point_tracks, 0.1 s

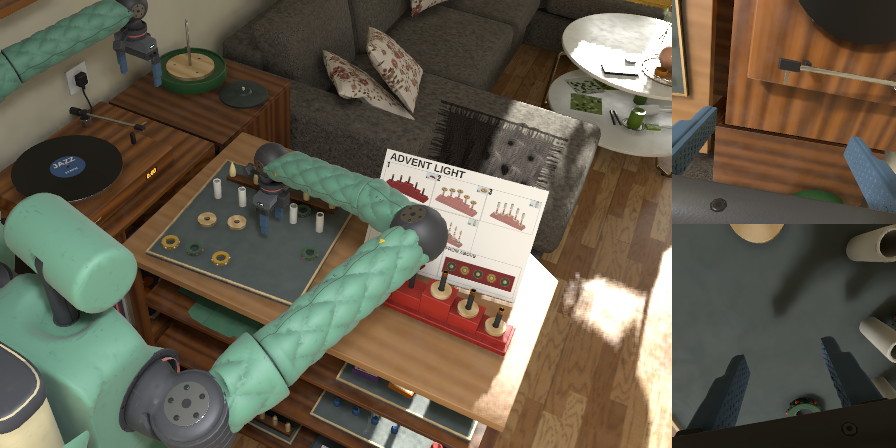R -171 -6 1868, -6 73 68, 45 -59 67, 62. L -547 -417 1957, -6 73 68, -87 -37 32, 110. Camera 1361, 6 -73 -69
0: (270.9, 186.5, 1.786)
1: (263.0, 230.1, 1.841)
2: (278.9, 212.0, 1.896)
10: (133.9, 35.0, 1.875)
11: (121.7, 67.0, 1.977)
12: (158.0, 81.2, 1.936)

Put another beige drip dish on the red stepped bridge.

0: (254.3, 181.3, 1.805)
1: (246.9, 224.5, 1.860)
2: (263.0, 206.7, 1.915)
10: (134.0, 35.0, 1.875)
11: (121.7, 67.0, 1.977)
12: (158.1, 81.2, 1.936)
